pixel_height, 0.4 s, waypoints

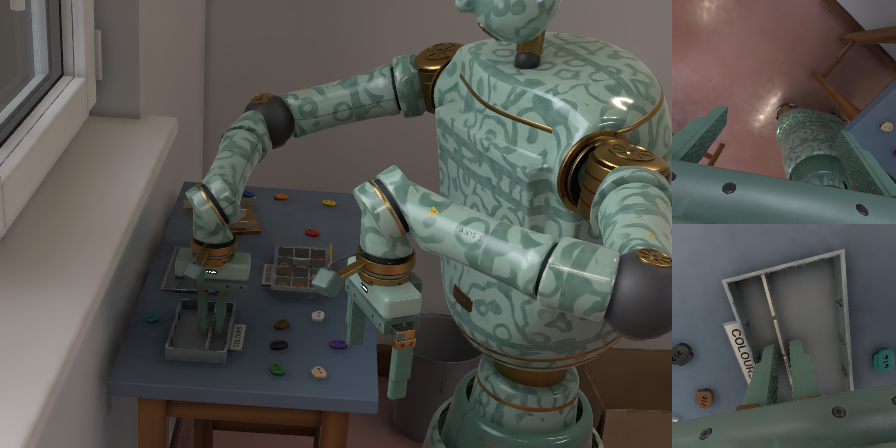R -136 845 1399, 0 100 0, -100 0 1, 13. L 98 678 1061, 0 100 1, -39 0 92, 110. Base. Camera 868, 3 42 91, 100 -7 0

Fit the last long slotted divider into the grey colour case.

R212301048499481504503 L374360190 B500500500
